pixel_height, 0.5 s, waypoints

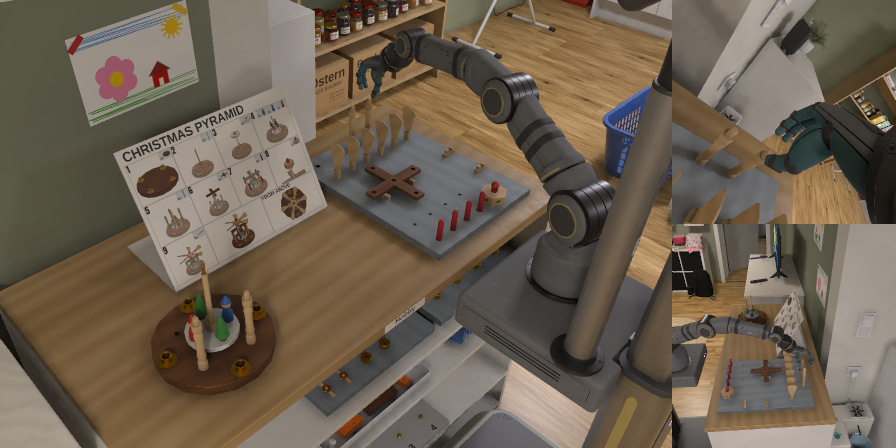R 92 798 1524, -9 99 13, -56 -16 81, 29, tips 13 18 104, 20 60 105, 5 60 105. Base. Camera 971, 1 63 78, 100 -1 0

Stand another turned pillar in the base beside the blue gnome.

R368103129501501501501t500500500i500501500m500500500 B500500500
